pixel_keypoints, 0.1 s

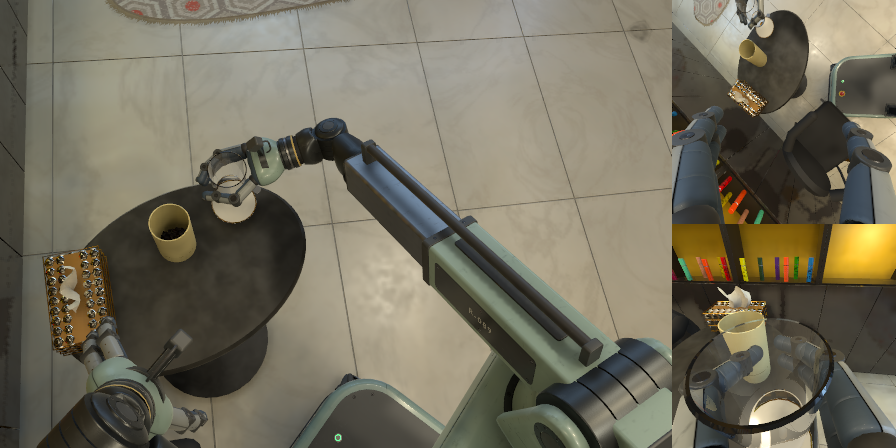R -239 -82 1118, -95 29 6, -27 -92 28, 14, tips 0 -32 144, 12 -2 144, -12 0 145. L -212 172 692, -14 3 99, 73 68 8, 126, tips 0 75 145, 12 -74 147, -12 -74 147. Camera 1880, 12 -36 -93

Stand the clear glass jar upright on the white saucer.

R434412524374445523373431520t500515497i500487494m500485493 L293765500
